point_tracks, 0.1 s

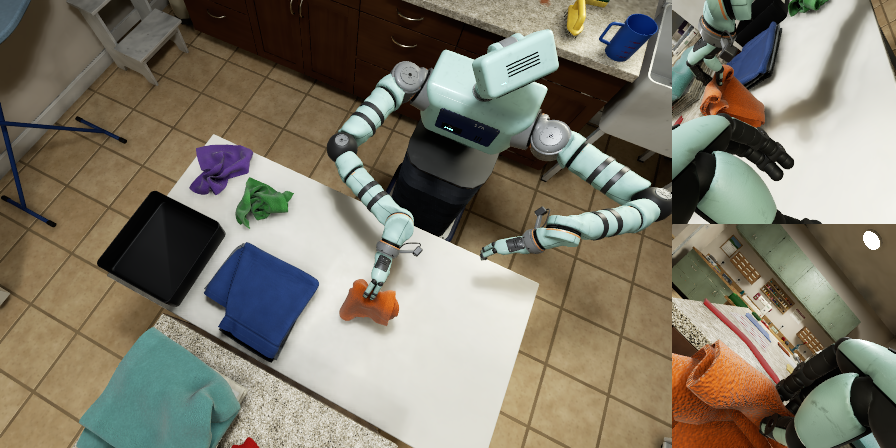R 100 189 1043, -26 77 59, -37 48 -79, 7, tips 12 32 103, 17 52 107, 1 52 106. L 451 84 1081, -1 38 93, 99 -13 6, 45, tips 12 -11 104, 18 -68 105, 4 -67 105. Base. Camera 2014, 1 -37 -93
0: (386.1, 261.0, 0.973)
1: (372.7, 288.8, 1.054)
2: (369.9, 295.0, 1.033)
3: (0.012, 0.032, 0.103)
4: (0.017, 0.052, 0.107)
5: (0.001, 0.052, 0.106)
10: (511.8, 238.3, 0.969)
11: (504.1, 251.1, 1.083)
12: (482.2, 254.1, 1.079)
13: (0.012, -0.011, 0.104)
14: (0.018, -0.068, 0.105)
15: (0.004, -0.067, 0.105)
base: (0.000, 0.000, 0.000)

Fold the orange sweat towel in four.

0: (388.4, 256.6, 1.000)
1: (375.0, 284.1, 1.080)
2: (372.9, 288.7, 1.064)
3: (0.018, 0.067, 0.082)
4: (0.016, 0.022, 0.091)
5: (0.004, 0.036, 0.098)
10: (511.8, 238.3, 0.969)
11: (504.1, 251.1, 1.083)
12: (482.3, 254.1, 1.078)
13: (0.013, -0.010, 0.105)
14: (0.018, -0.068, 0.106)
15: (0.004, -0.068, 0.105)
